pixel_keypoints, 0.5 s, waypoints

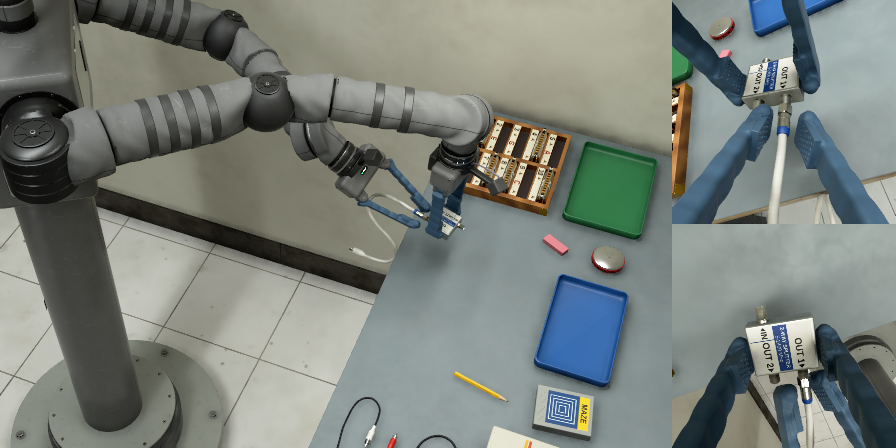R 202 -11 1797, -6 66 75, -56 60 -57, 54. L 154 -19 1816, 78 58 24, -56 82 -13, 21. Camera 2241, 2 -67 -74

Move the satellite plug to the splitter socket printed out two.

R615423500614474498597504501 L522468509581494508586473488
